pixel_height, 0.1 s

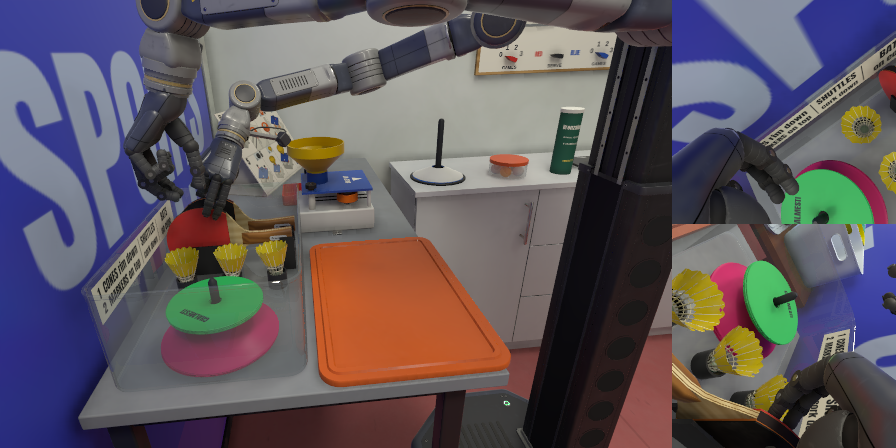R -259 287 744, -42 90 -4, 10 0 -100, 20, tips 15 29 125, 24 64 125, 6 65 126, -10 40 64, -22 39 58. L -231 178 561, 35 94 3, 93 -35 9, 23, tips 15 -28 125, 23 -66 126, 6 -67 125, -10 -40 66, -21 -39 60. Base. Camera 435, -1 40 91, 100 3 0

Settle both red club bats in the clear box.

R216193177500500500501t500500500i500500500m500500500r500500501l500500501 L185185257500500500501t500500500i500500500m500500500r500500500l500500500 B500500500
